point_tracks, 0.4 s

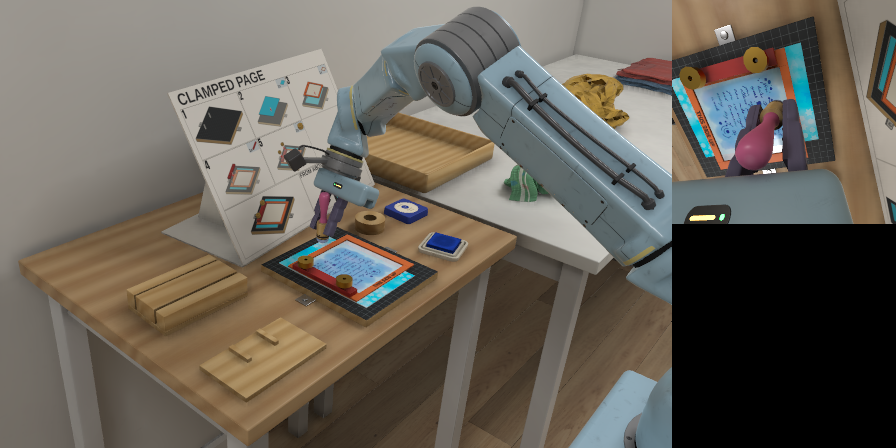R -27 -2 1096, -36 93 11, -73 -35 59, 19. Camera 1383, 5 -89 -46
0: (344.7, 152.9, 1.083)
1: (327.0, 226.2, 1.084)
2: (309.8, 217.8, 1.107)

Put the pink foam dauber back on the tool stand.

0: (377.0, 131.6, 1.150)
1: (351.5, 197.2, 1.157)
2: (343.9, 193.1, 1.170)
